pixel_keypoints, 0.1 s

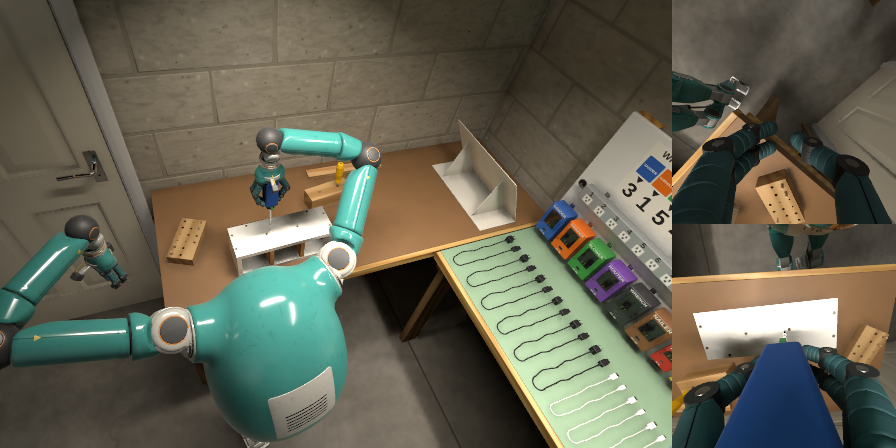R -208 -80 1245, -12 63 77, -93 20 -31, 35, tips 0 -26 145, 12 26 146, -12 27 146. L -651 160 1142, -13 63 77, -88 -43 20, 14, tips 0 16 146, 12 -15 147, -12 -15 147. Base. Camera 1234, 12 -63 -77

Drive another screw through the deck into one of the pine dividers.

R433419499440458497427462501t500535483i500472489m500470488 L263546500271576500282585499i500500500m500501500 B500500500
